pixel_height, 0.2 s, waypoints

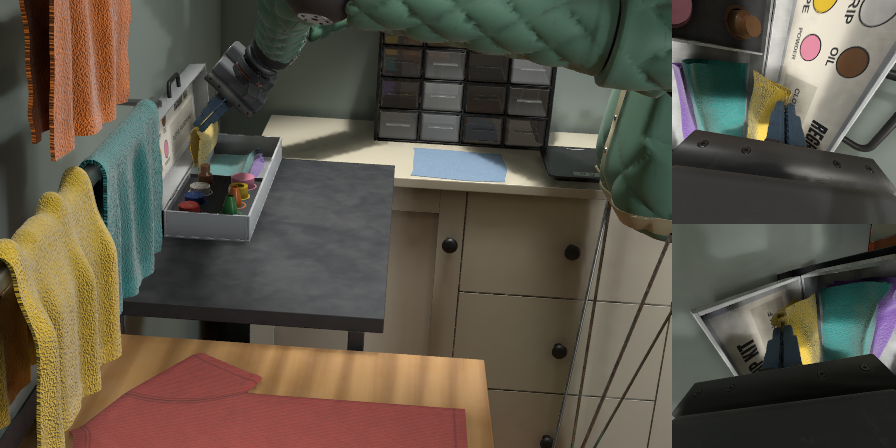R -216 581 2110, -66 75 5, 74 67 -5, 3. L -227 582 1970, -66 75 5, -75 -66 5, 3. Base. Camera 708, 2 37 93, 100 -4 0

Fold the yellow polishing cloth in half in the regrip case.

R214103125500500501501 L201123124500500500501 B500500500
